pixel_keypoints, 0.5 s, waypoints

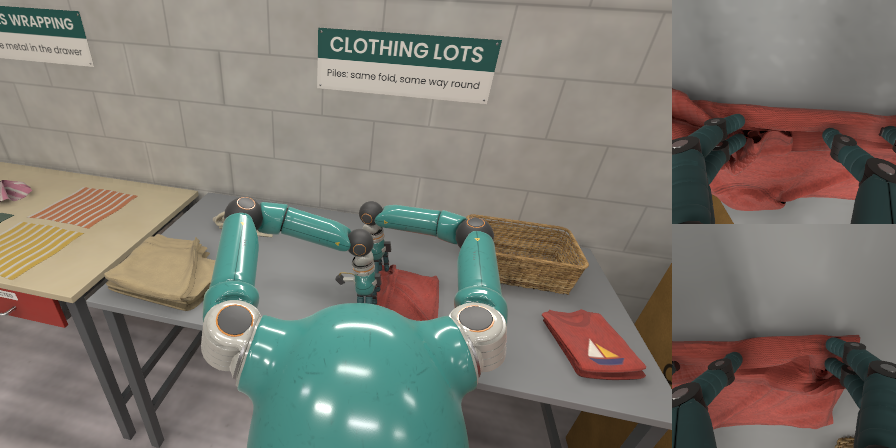R 144 171 1267, 17 86 47, 26 -50 82, 87, tips 0 -53 146, 12 51 147, -12 51 147. L 100 251 1123, 17 87 47, 27 -50 82, 81, tips 0 50 145, 12 -48 146, -12 -48 147. Base. Camera 828, 4 -85 -52

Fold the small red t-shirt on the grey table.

R540531500541592503546564497t500501500i500500500m500500500 L529579500538611503531650496t500500500i500500500m500500500 B500500500
